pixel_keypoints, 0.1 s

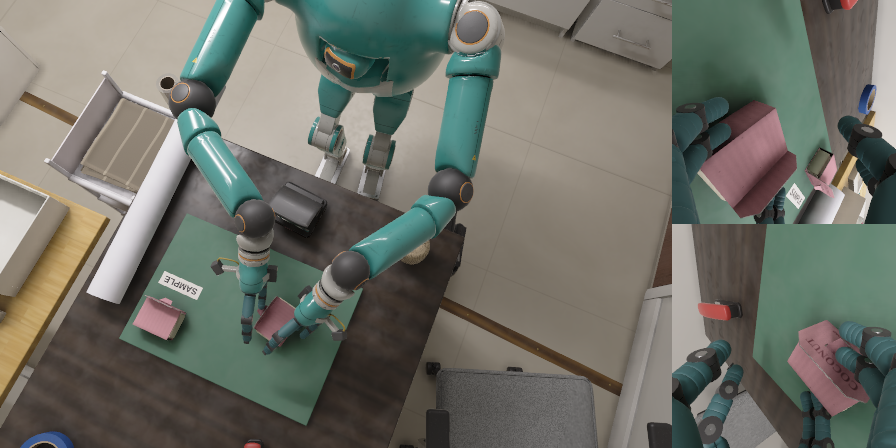R -174 196 967, -11 88 47, 2 -47 88, 88, tips 0 -53 145, 12 52 147, -12 51 147. L -103 239 974, -55 66 51, -55 17 -82, 89, tips 0 54 146, 12 -52 146, -12 -52 146. Base. Camera 1919, 1 -27 -96

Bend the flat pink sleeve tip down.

R418569513412668509421615514t500500500i500500500m500501500 L480620500434683503465656498t500500500i500499501m500500501 B500500500
